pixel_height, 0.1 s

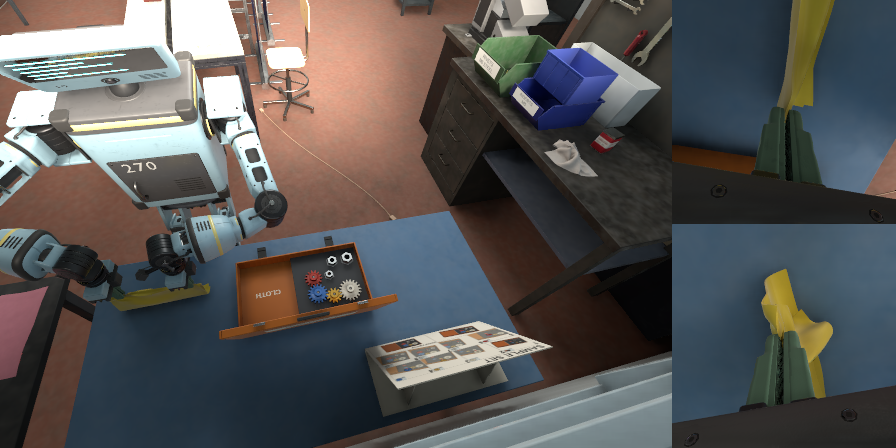R -624 923 365, 0 100 0, -20 0 98, 3. L -423 924 407, 0 100 1, -20 -1 98, 2. Base. Camera 1041, 4 81 58, 100 -5 0

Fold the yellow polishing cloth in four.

R121305089500500500503 L191294088499500500498 B500500500
